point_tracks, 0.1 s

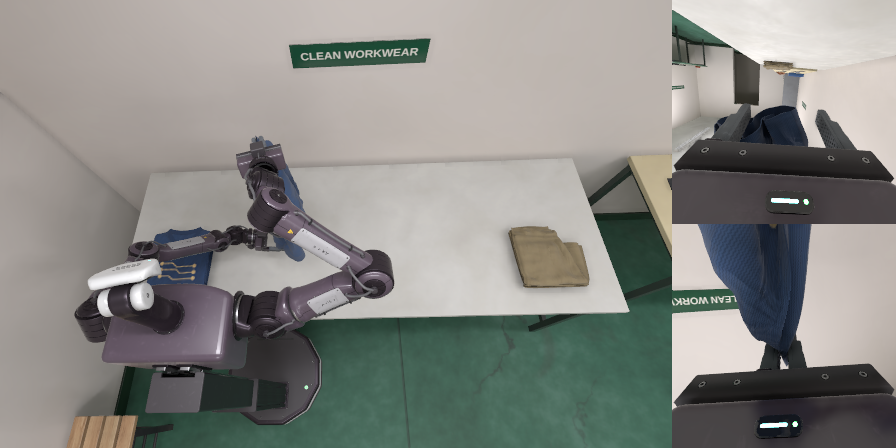R -206 -217 931, -24 -66 71, -96 26 -9, 8. L -218 62 1497, 99 7 16, -1 -90 44, 87. Base. Camera 1554, -4 -44 -90
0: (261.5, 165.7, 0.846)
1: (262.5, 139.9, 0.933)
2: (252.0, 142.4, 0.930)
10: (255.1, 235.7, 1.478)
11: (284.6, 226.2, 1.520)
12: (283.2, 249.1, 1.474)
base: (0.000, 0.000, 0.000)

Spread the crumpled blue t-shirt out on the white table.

0: (261.2, 165.6, 0.845)
1: (261.9, 139.9, 0.932)
2: (252.5, 142.2, 0.930)
10: (257.2, 235.7, 1.478)
11: (286.6, 226.2, 1.520)
12: (285.3, 249.1, 1.473)
